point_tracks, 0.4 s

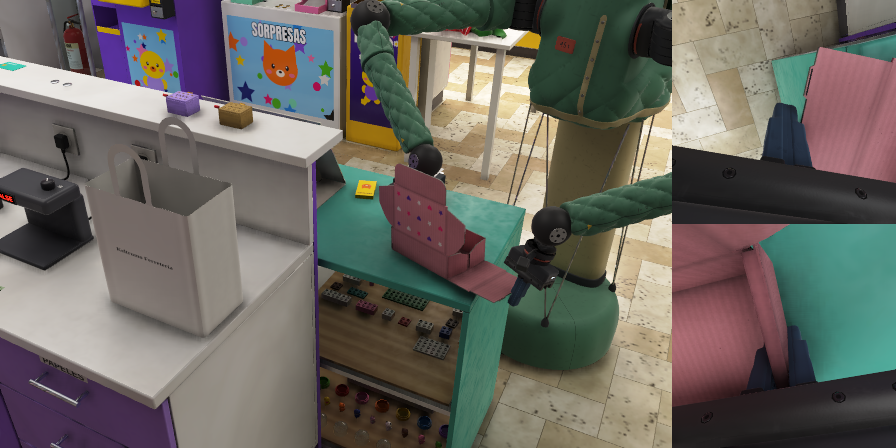R 205 30 1802, -14 93 33, -61 -34 72, 9. L 420 179 1566, -27 84 47, -58 -54 61, 0. Base. Camera 996, 0 -85 -53
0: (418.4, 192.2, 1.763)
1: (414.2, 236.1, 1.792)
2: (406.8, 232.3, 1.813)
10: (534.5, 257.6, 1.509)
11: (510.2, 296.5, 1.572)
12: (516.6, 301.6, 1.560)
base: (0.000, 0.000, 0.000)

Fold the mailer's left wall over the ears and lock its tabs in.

0: (419.1, 192.3, 1.761)
1: (414.2, 235.9, 1.792)
2: (407.5, 232.5, 1.811)
10: (534.6, 248.0, 1.498)
11: (508.6, 285.9, 1.564)
12: (514.8, 291.3, 1.552)
